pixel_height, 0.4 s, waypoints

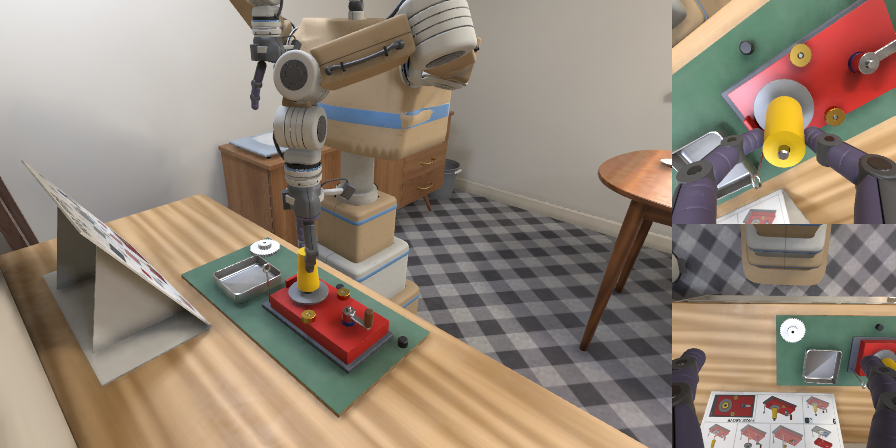R -142 185 909, 0 100 0, 68 0 -73, 126, tips 0 -74 146, 0 74 147. L -54 386 606, 0 100 0, 26 0 -97, 30, tips 0 24 146, 0 -23 147. Base. Camera 522, 0 47 88, 100 0 0

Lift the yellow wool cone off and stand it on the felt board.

R272107337 L304218213500500500485t500492497i500511496 B500500500
